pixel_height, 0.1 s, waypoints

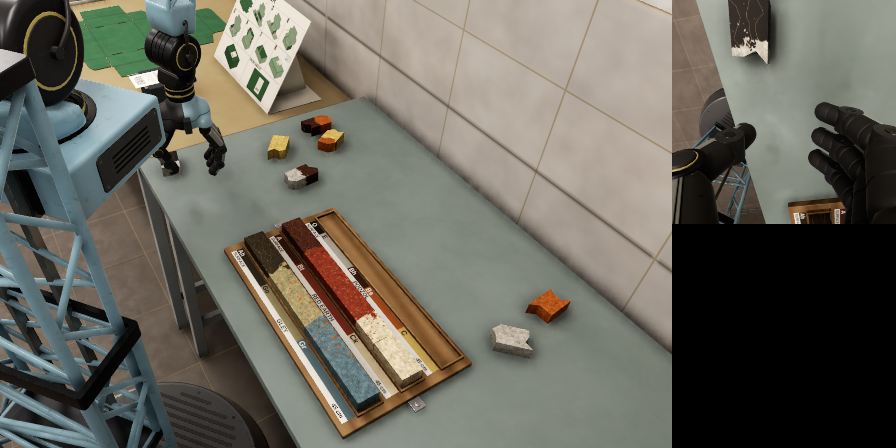R -302 802 1042, 0 100 -1, 94 0 34, 62, tips 0 -44 176, 30 42 178, 0 42 178, -30 42 178. Base. Camera 889, 3 69 73, 100 -4 0

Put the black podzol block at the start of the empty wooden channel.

R169144083500500500501t500500500i500500500m500500500 B500500500
